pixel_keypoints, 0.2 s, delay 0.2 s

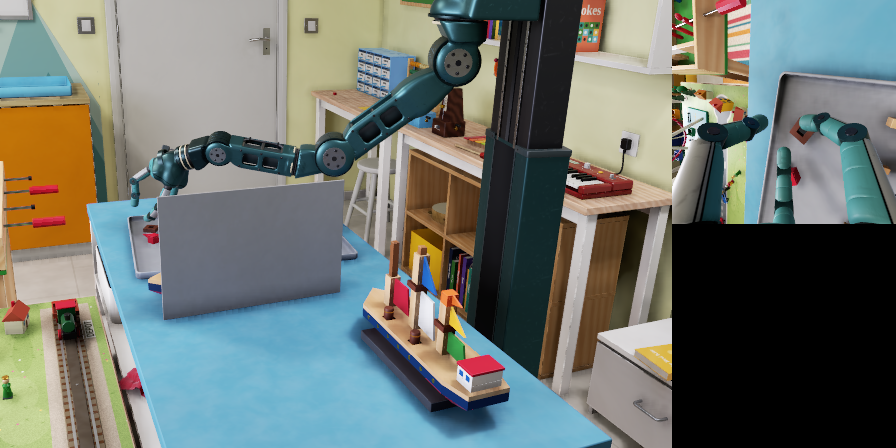R -454 -37 1735, -55 77 33, 83 55 11, 44, tips 0 -30 153, 26 15 152, -27 15 153. Base. Camera 624, 3 -94 -34

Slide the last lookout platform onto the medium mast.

R335423502301472502322491501t500500500i500500500m500500500 B500500500
